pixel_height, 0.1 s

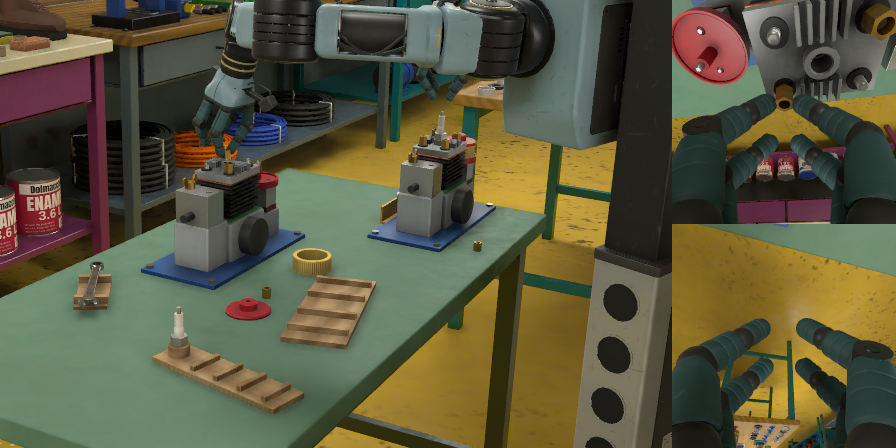R 233 429 2150, 7 96 29, -97 0 23, 19, tips 19 -18 131, 19 17 131, -19 17 131, -19 -17 131. L -185 461 1782, -23 96 17, -60 0 -80, 11, tips 19 14 131, 19 -13 131, -19 -13 131, -19 14 131. Base. Camera 648, 1 32 95, 100 -3 0

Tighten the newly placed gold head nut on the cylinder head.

R442088220500500500499t500500500i500499500m500500500r500500500 L218141188500505500489t500496498i500508496m500507497r500493497 B500500500
